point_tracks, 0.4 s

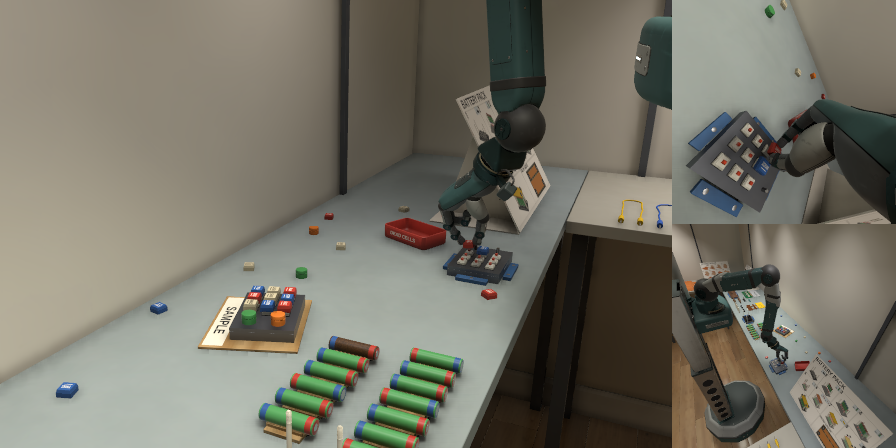R 235 25 1131, 28 81 52, -86 -3 51, 4, tips 15 33 124, 15 61 126, 6 44 71. Base. Camera 426, 1 -95 -31
0: (455.1, 180.1, 1.069)
1: (474.2, 237.5, 1.124)
2: (460.8, 237.0, 1.137)
3: (0.015, 0.033, 0.124)
4: (0.015, 0.061, 0.126)
5: (0.006, 0.044, 0.071)
base: (0.000, 0.000, 0.000)

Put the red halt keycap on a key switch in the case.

0: (455.0, 180.1, 1.069)
1: (474.8, 237.6, 1.124)
2: (460.1, 237.1, 1.138)
3: (0.015, 0.031, 0.124)
4: (0.015, 0.063, 0.126)
5: (0.007, 0.044, 0.072)
